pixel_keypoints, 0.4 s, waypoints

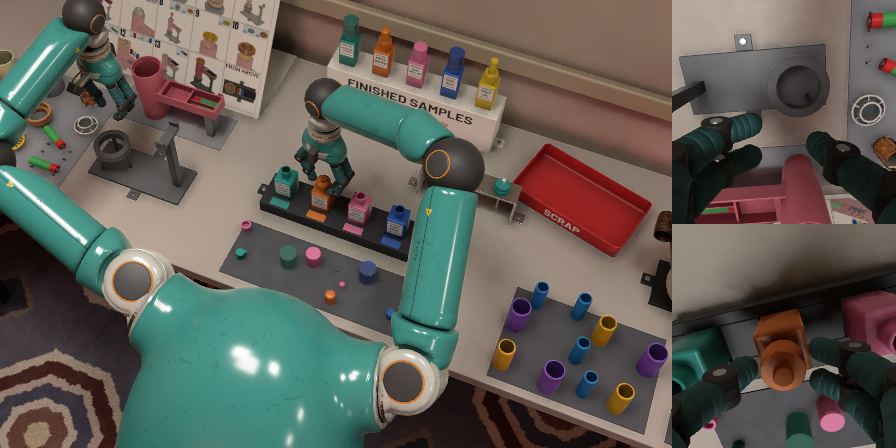R -24 -84 1751, -2 56 83, 84 46 -29, 33, tips 0 -26 145, 12 24 147, -12 24 146. L -434 -228 1741, -1 55 84, -86 -43 27, 28, tips 0 23 146, 12 -22 147, -12 -22 146. Base. Camera 1520, 2 -55 -84

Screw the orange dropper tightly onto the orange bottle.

R488377499471438493501433505t500500500i500500500m500500500 L263257499264314500286330499t500500500i500500500m500500500 B500500500
